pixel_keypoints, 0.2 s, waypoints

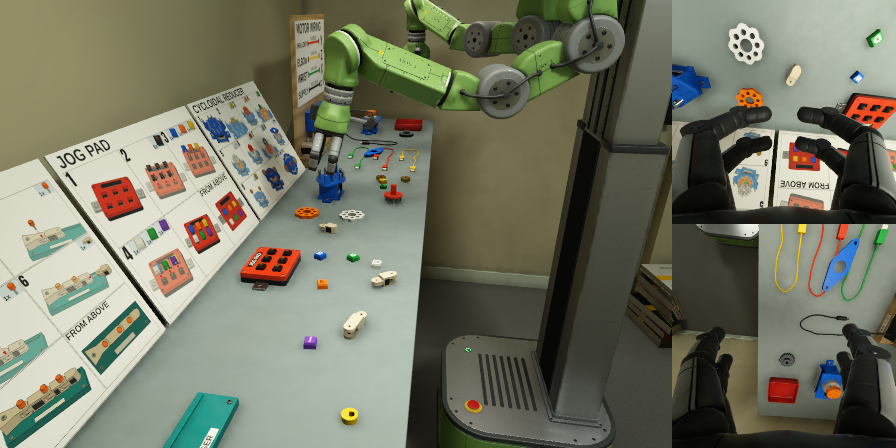R 267 -466 1684, 1 92 39, -100 -2 6, 126, tips 18 -74 147, 18 74 147, -18 74 147, -18 -74 147. L -29 -114 1053, -21 89 40, -9 39 -92, 25, tips 19 20 131, 18 -20 131, -18 -20 130, -18 21 131. Base. Camera 445, -1 -92 -40

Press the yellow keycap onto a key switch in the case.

R578241500598296500555296499i500500500m500500500 L513330551501412553503405545t500501500i500500500m500500500r500500500 B500500500
